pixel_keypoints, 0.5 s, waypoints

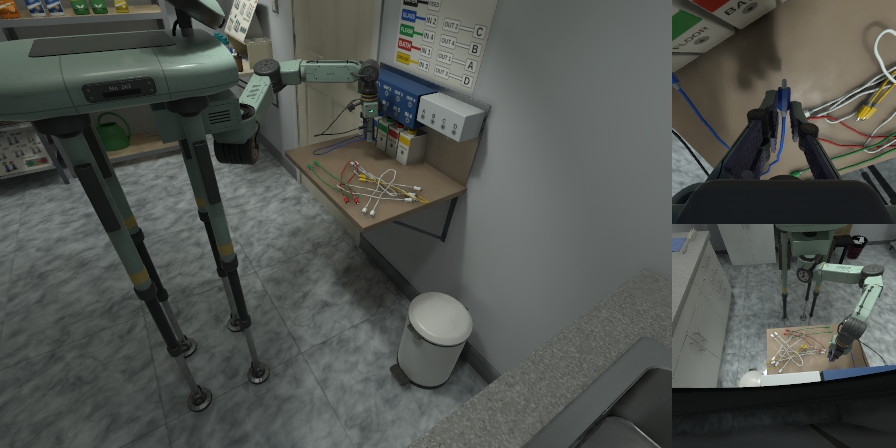R 132 -348 1361, 5 77 64, 7 63 -77, 12. Base. Camera 1495, 2 -78 -63

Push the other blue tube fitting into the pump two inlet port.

R534280486531326485535329493 B500500500
